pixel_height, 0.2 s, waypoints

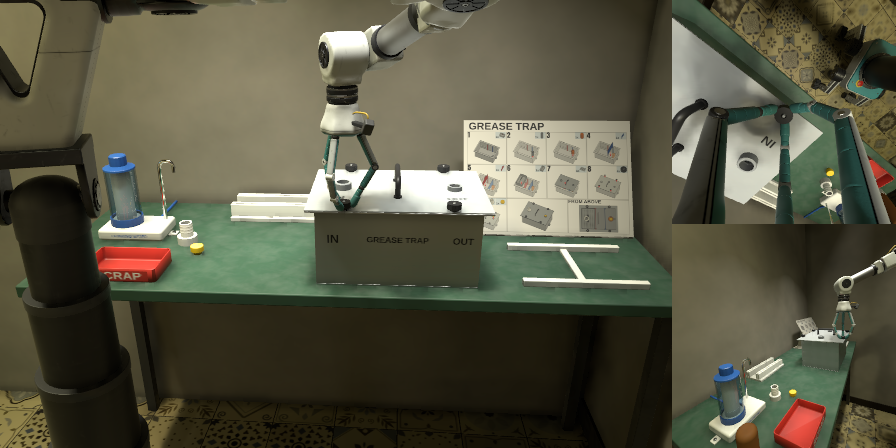R 10 415 1096, 0 100 0, -100 0 -7, 20, tips 0 -17 198, 14 7 199, -13 9 198. Base. Camera 610, -1 39 92, 100 1 0

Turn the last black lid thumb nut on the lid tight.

R343201197500502500510t501520492i469488485m524478486 B500500500
